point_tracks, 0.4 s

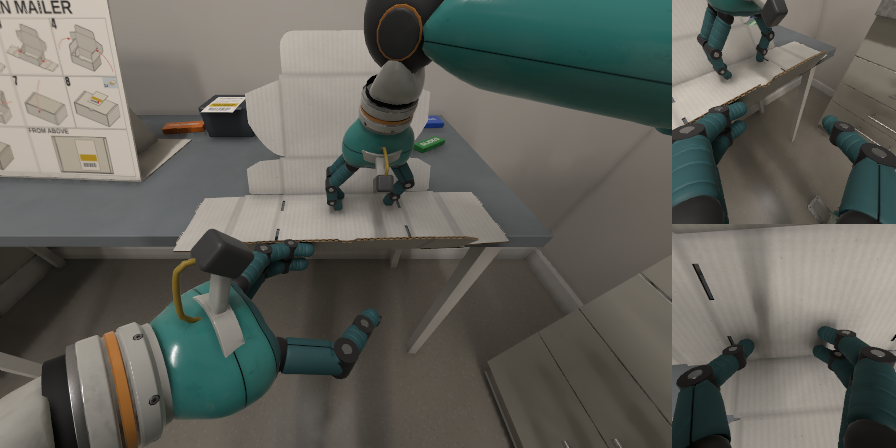R 48 -44 381, -4 51 86, -100 0 -5, 68, tips 0 -42 145, 12 45 146, -12 41 147. L -8 65 237, 64 -12 76, 70 50 -51, 85, tips 0 52 145, 12 -48 146, -12 -51 147. Base. Head 0 45. Camera 1018, 0 -71 -70
0: (378.2, 137.9, 0.278)
1: (389.1, 197.4, 0.383)
2: (337.7, 197.0, 0.379)
3: (0.000, -0.042, 0.145)
4: (0.012, 0.045, 0.146)
5: (-0.012, 0.041, 0.147)
10: (206.1, 345.1, 0.146)
11: (366.1, 320.1, 0.211)
12: (297.4, 256.4, 0.264)
13: (0.000, 0.052, 0.145)
14: (0.012, -0.048, 0.146)
15: (-0.012, -0.051, 0.147)
base: (0.000, 0.000, 0.000)
head: (-0.001, 0.783)

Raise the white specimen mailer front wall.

0: (377.2, 147.1, 0.285)
1: (388.5, 203.1, 0.390)
2: (337.4, 203.0, 0.386)
3: (0.000, -0.043, 0.146)
4: (0.012, 0.046, 0.148)
10: (219.0, 276.6, 0.160)
11: (364.5, 279.3, 0.226)
12: (298.6, 225.0, 0.281)
13: (0.000, 0.053, 0.146)
14: (0.012, -0.055, 0.146)
15: (-0.012, -0.052, 0.147)
